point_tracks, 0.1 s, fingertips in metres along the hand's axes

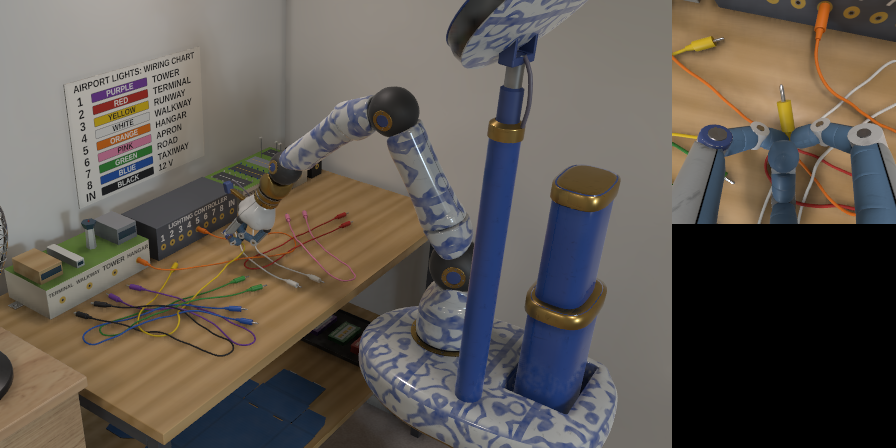R -231 48 1867, -48 68 55, 73 -4 68, 10, tips 0 -4 131, 11 9 132, 17 -10 95. Base. Camera 960, 4 -89 -46
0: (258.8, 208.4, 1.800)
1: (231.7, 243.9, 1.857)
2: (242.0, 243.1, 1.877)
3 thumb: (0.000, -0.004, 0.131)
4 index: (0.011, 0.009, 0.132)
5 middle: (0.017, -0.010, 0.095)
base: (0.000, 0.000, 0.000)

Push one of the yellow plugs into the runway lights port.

0: (273.2, 198.8, 1.851)
1: (247.5, 232.0, 1.914)
2: (254.3, 231.8, 1.927)
3 thumb: (0.000, 0.000, 0.127)
4 index: (0.008, 0.005, 0.130)
5 middle: (0.018, -0.010, 0.096)
base: (0.000, 0.000, -0.001)
